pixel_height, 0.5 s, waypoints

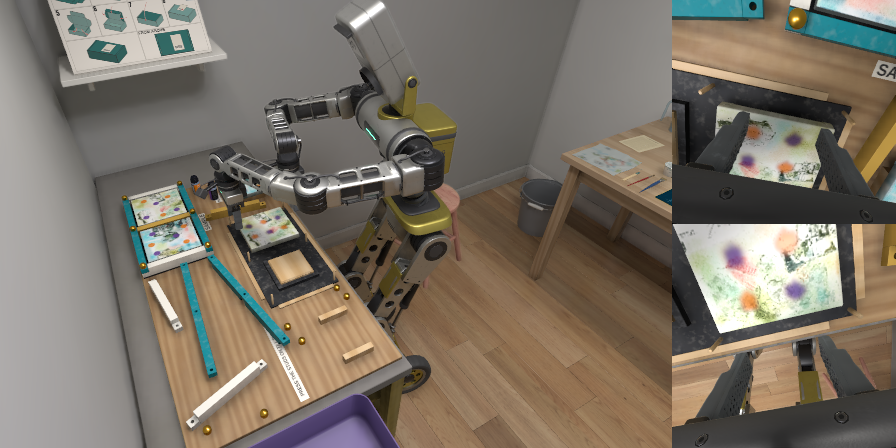R -148 830 1127, 1 100 0, -46 1 89, 66. L -314 831 1042, 0 100 0, -46 0 89, 66. Base. Camera 944, -1 63 77, 100 1 0

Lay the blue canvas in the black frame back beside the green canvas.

R291200113500499500500 L234217113500499500500 B500500393
